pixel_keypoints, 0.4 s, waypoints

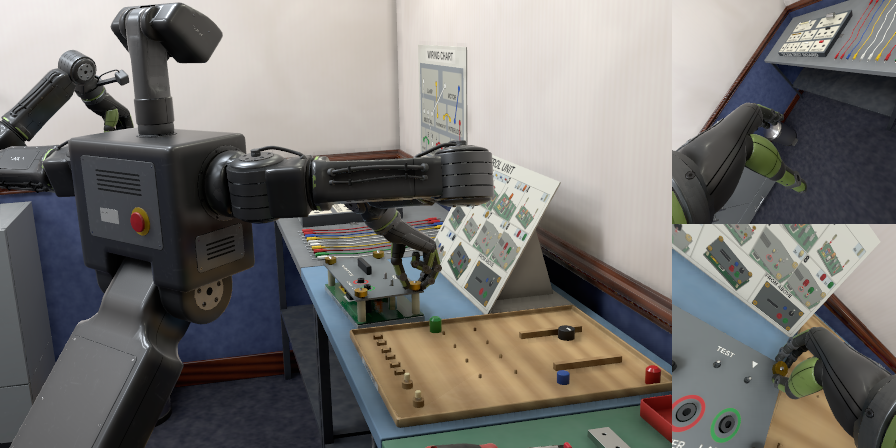R 156 115 1528, 5 97 26, 98 -10 19, 17, tips 16 31 124, 24 63 125, 5 62 125, -11 43 56, -22 42 51. L -522 -186 1863, 5 97 24, -31 25 -92, 96, tips 15 12 123, 21 -106 124, 4 -106 125, -13 -107 122, -28 -104 102. Base. Camera 579, -5 -97 -25

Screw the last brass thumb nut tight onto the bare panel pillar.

R576497501572582506583584495t501511497i498494498m501495498r500500500l501499501 L279309500 B500500500
